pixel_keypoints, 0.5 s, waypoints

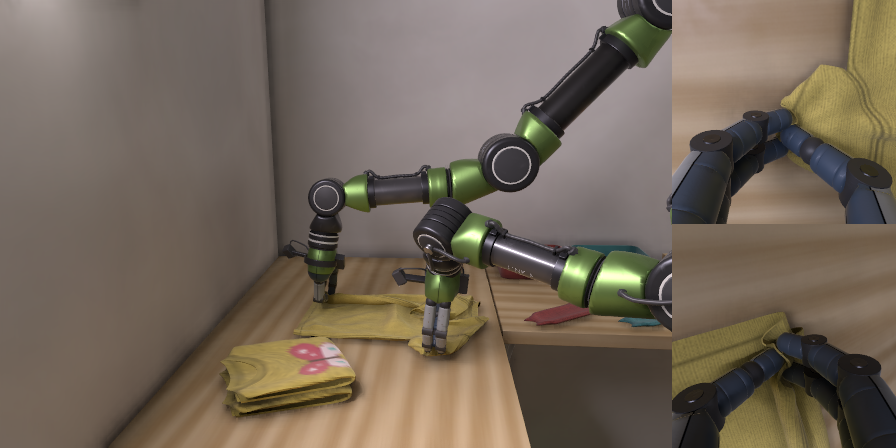R -23 149 1297, 4 68 73, 25 -72 65, 0, tips 0 -9 144, 12 4 147, -12 4 146. L 172 207 1042, -7 96 25, 31 -22 93, 0, tips 0 6 144, 12 -3 147, -12 -3 146. Base. Camera 467, -3 -97 -23

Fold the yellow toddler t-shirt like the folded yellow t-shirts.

R485546501486612494491589506t500489501i500516500m500515500 L605580501t500472482i500525485m500521487 B500500500
